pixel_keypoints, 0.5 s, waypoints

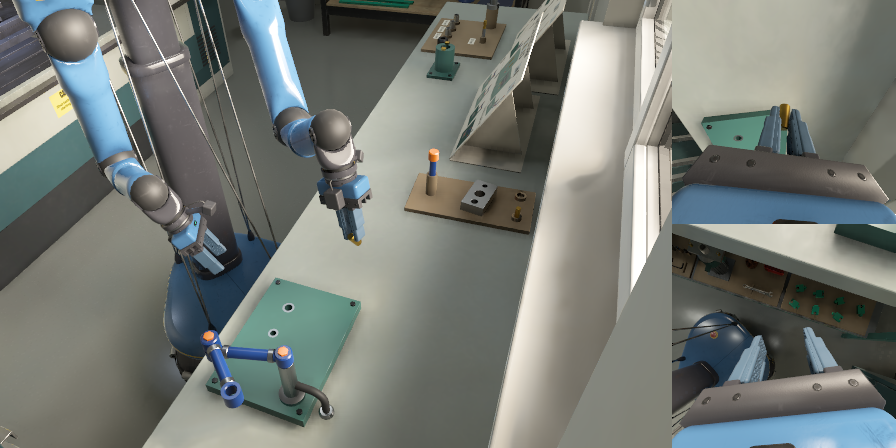R -275 80 1239, 51 65 56, 8 61 -79, 54. L 36 17 1092, 21 86 46, 80 12 -58, 15. Base. Camera 886, -6 -74 -67

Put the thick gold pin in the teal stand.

R347500500 L461461490469551467459551452 B500500500
